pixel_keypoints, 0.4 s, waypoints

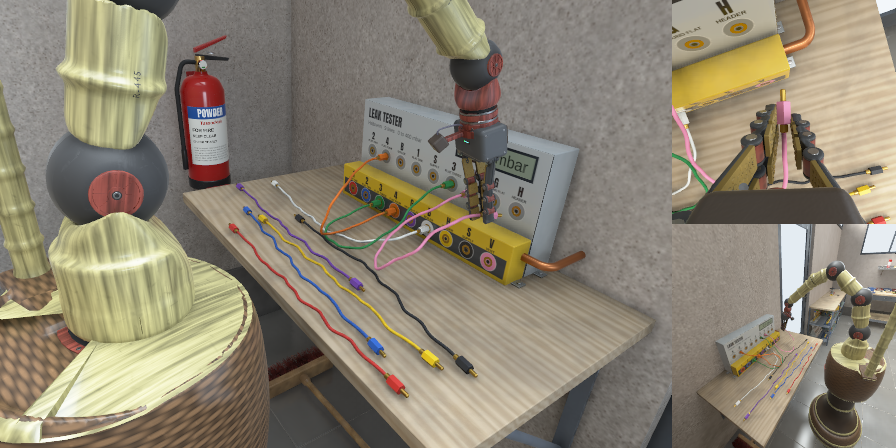R 284 -25 882, 21 85 49, 31 42 -85, 14. Base. Camera 527, 4 -90 -43

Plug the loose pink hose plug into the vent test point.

R628469555630537553636542570 B500500500
